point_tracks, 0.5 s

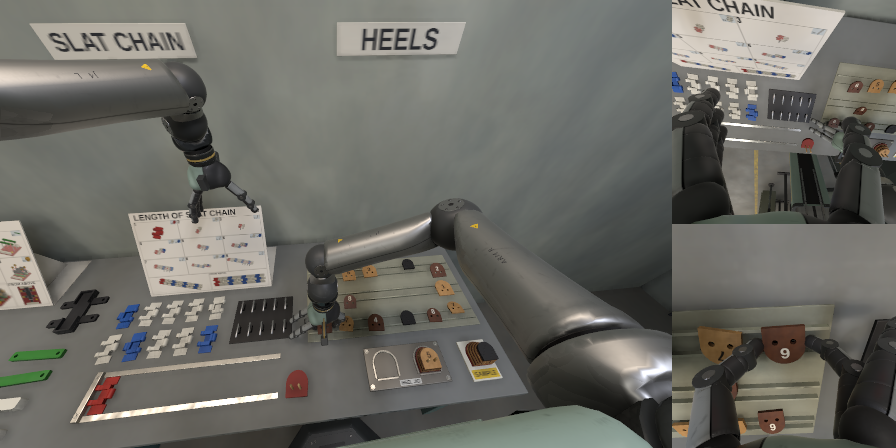R -36 319 705, -1 72 69, -99 9 -11, 44, tips 0 -31 145, 23 102 130, 0 30 147, -23 102 129. L -301 -38 610, 0 72 69, 99 -10 10, 126, tips 0 76 145, 23 -74 147, 0 -74 147, -23 -74 147. Base. Camera 1543, 0 -72 -69
0: (322.7, 306.8, 0.622)
1: (333.7, 323.0, 0.708)
2: (313.5, 325.8, 0.701)
3: (0.000, -0.031, 0.145)
4: (0.023, 0.102, 0.130)
5: (0.000, 0.030, 0.147)
6: (-0.023, 0.102, 0.129)
10: (206.9, 170.2, 0.527)
11: (251.9, 206.8, 0.617)
12: (196.1, 211.6, 0.602)
13: (0.000, 0.076, 0.145)
14: (0.023, -0.074, 0.147)
15: (0.000, -0.074, 0.147)
16: (-0.023, -0.074, 0.147)
base: (0.000, 0.000, 0.000)

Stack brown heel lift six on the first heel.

0: (323.1, 305.8, 0.617)
1: (331.3, 322.6, 0.703)
2: (316.6, 324.6, 0.698)
3: (0.000, -0.013, 0.140)
4: (0.023, 0.091, 0.139)
5: (0.000, 0.003, 0.138)
6: (-0.023, 0.092, 0.137)
10: (206.9, 170.2, 0.526)
11: (252.0, 206.8, 0.617)
12: (196.1, 211.6, 0.602)
